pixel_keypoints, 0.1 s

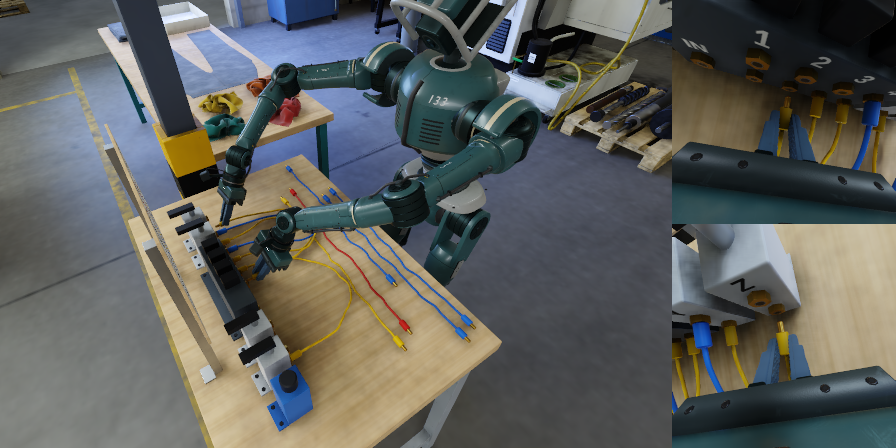R -355 -12 1207, -29 91 30, -53 -41 74, 14. L -214 136 1049, -49 70 51, -54 -71 45, 14. Base. Camera 870, -2 -71 -70

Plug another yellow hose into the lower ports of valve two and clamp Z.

R395441498388495502387492494 L440529500420569496423578502 B500500500
